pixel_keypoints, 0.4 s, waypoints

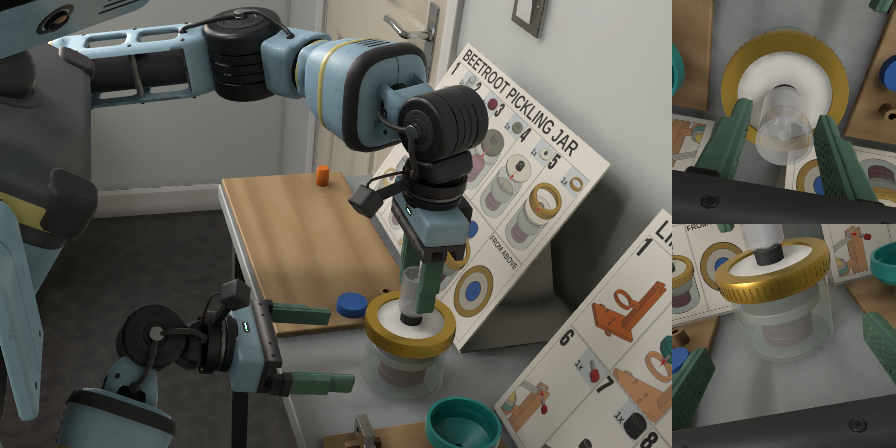R -6 146 985, 94 9 32, 23 53 -82, 110. L 93 74 970, -8 85 52, -25 -52 82, 46. Base. Camera 690, 8 -85 -52

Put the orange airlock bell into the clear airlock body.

R394676500 L595398486572516485590560488 B500500500
